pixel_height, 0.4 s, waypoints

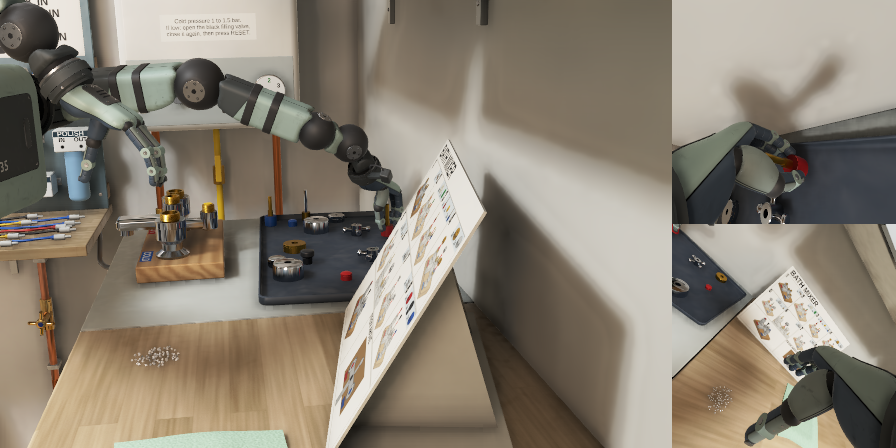R -272 185 939, 0 100 0, 99 0 -14, 81, tips 13 -10 103, 18 89 104, 3 90 105, -11 90 102. L 95 398 1469, 1 100 0, -65 1 -76, 19, tips 13 -23 104, 20 -54 106, 5 -55 106, -8 -35 48. Base. Camera 433, -1 26 97, 100 2 0

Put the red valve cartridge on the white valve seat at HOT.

R121175248500500500500 L363207071501534500485t500488497i499506499m500506498r500499499 B500500500
